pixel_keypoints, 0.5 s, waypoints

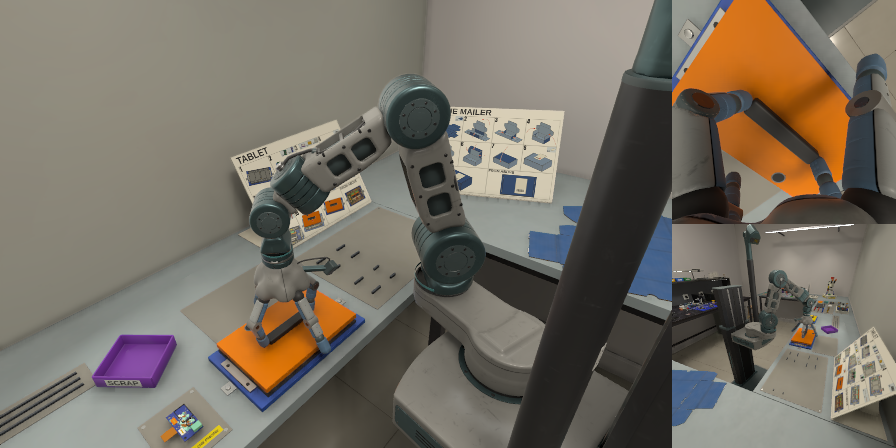R -100 203 830, 5 85 52, -68 41 -61, 104, tips 0 -61 157, 108 0 151, 0 62 158, -99 0 156. Base. Camera 1473, -4 -86 -52

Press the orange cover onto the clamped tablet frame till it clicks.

R445582506471627501432672512t500517498i499500500m500473496r500500500 B500500500
